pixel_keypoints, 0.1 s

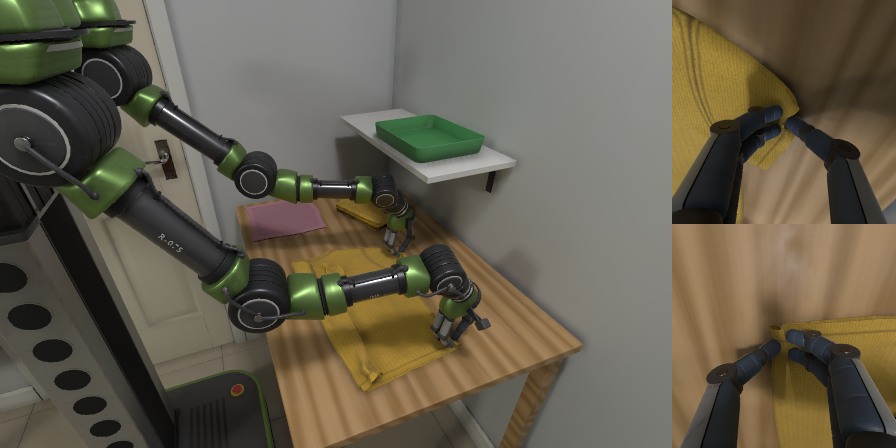R 267 262 817, 1 86 51, -90 23 -38, 6, tips 0 -12 145, 12 11 146, -12 11 146. L 197 82 1110, 1 85 52, 90 -24 37, 4, tips 0 11 145, 12 -10 147, -12 -10 147. Base. Camera 1457, -3 -85 -52

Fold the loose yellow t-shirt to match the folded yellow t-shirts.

R621611500615667499609671502t500504501i500496501m500497501 L563490501561539500558540503t500495500i500505500m500505500
